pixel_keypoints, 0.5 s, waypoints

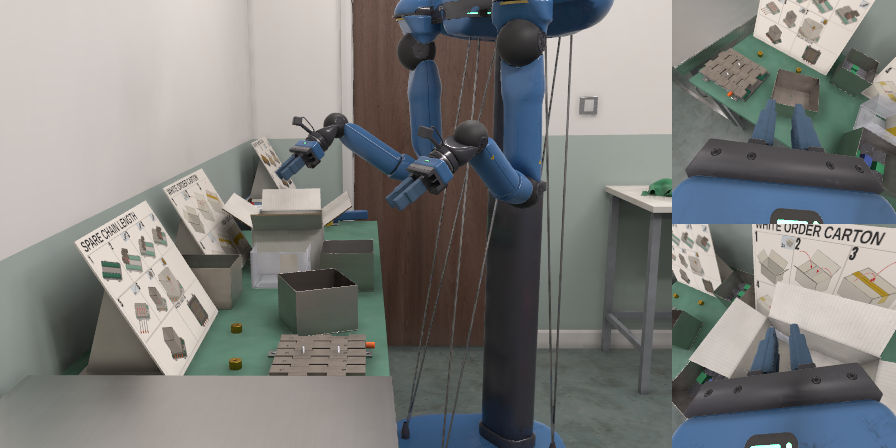R -148 -143 1997, -67 66 -34, -57 -15 81, 19. L 130 -48 1503, -75 64 -19, -39 -18 90, 25. Base. Camera 512, -1 -98 -19

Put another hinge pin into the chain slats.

R476384501 L599412501555461501564466501 B419421527
